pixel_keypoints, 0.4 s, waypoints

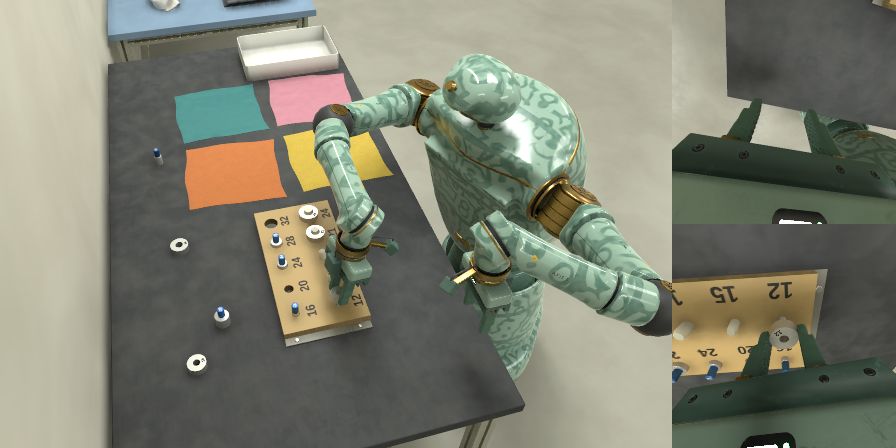R 6 145 1262, -19 75 64, 43 65 -63, 35. L 267 168 1124, 1 69 72, -25 -69 67, 57. Base. Camera 1078, 0 -69 -72

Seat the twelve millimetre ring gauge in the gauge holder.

R514544504498592502507615507 L651572500631607500647657501
